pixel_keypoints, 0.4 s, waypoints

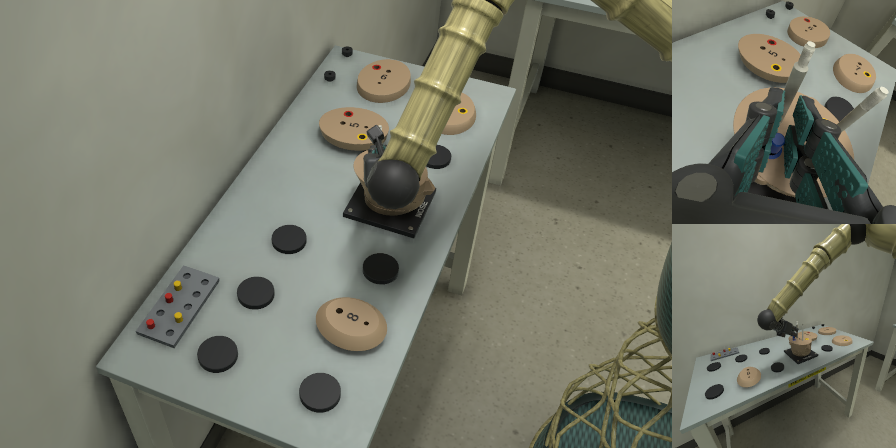R 88 -128 1462, -3 -26 96, 100 -3 3, 12. Base. Camera 1932, 0 -68 -73

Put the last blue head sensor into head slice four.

R548420501538403501547403501 B500500500
